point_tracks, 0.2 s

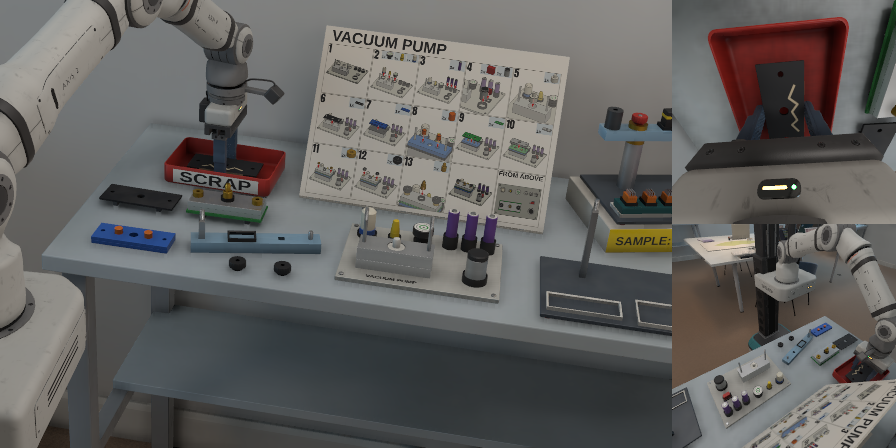R -196 -109 1987, -7 88 47, -18 45 -87, 55. Base. Camera 863, 7 -88 -46
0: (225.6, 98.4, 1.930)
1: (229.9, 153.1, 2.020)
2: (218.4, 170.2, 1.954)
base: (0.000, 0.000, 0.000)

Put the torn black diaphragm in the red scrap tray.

0: (225.3, 102.8, 1.935)
1: (228.9, 158.2, 2.020)
2: (218.9, 173.3, 1.963)
